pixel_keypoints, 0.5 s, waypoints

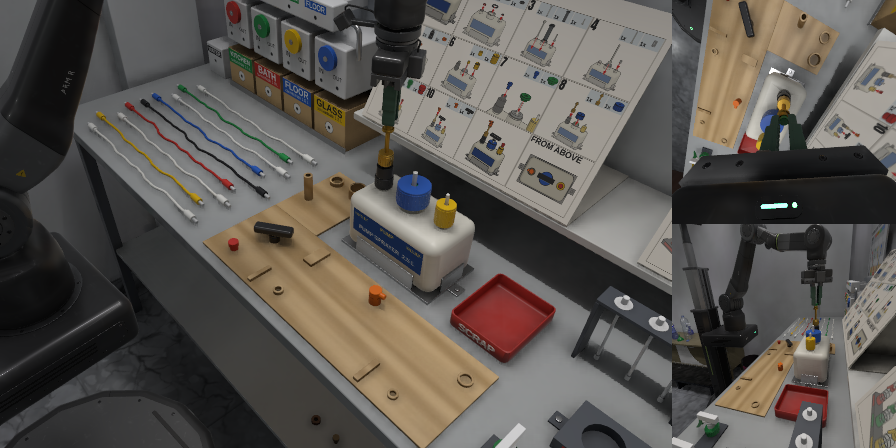R 90 -180 929, -2 77 64, 32 -61 73, 12. Base. Camera 1510, 1 -76 -65

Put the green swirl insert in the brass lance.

R559234500549347496556329504 B500500500
